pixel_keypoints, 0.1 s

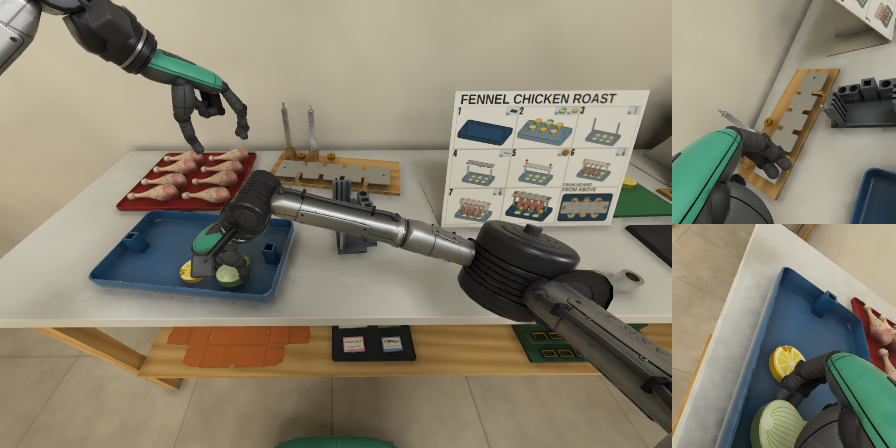R -210 95 469, 0 71 70, -96 -20 21, 50, tips 15 13 124, 23 77 125, 6 79 125, -10 43 56, -22 42 51. L -204 -152 423, 1 70 71, -70 51 -49, 64, tips 15 -7 125, 24 -86 125, 6 -87 126, -9 -41 66, -21 -40 59. Base. Head 0 34. Camera 427, 0 -71 -71

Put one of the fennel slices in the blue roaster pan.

R370511511406578512381568506t500501500m500500500r500499500l501499500 L354249500t500501500i500500500m500499499r500500500l500500500 B500500500 E499500
